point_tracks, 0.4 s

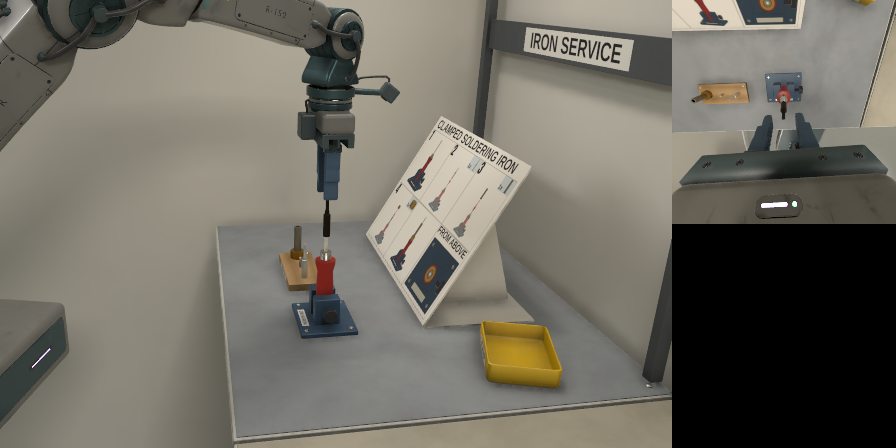R -13 -54 988, -4 94 33, 25 33 -91, 32. Camera 504, 3 -94 -33
0: (329.1, 107.3, 0.947)
1: (322.4, 182.1, 1.011)
2: (330.6, 192.0, 0.964)

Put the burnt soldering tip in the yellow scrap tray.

0: (328.1, 138.9, 0.963)
1: (321.6, 210.8, 1.027)
2: (329.6, 221.7, 0.980)
